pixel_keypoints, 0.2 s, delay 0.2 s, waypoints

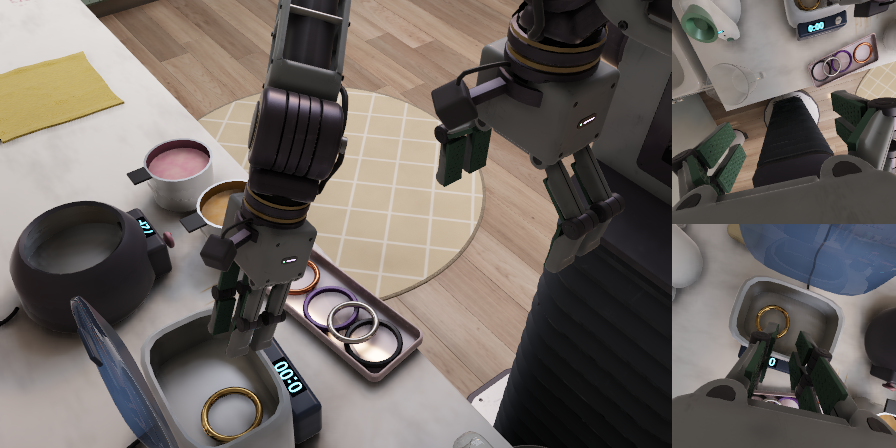R -100 110 734, -27 83 49, -59 -55 60, 26. L 148 -10 575, 0 71 70, -58 -57 58, 112. Camera 755, 0 -71 -70

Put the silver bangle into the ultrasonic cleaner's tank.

R478485528463639529436602524 L704301500620421500735552500
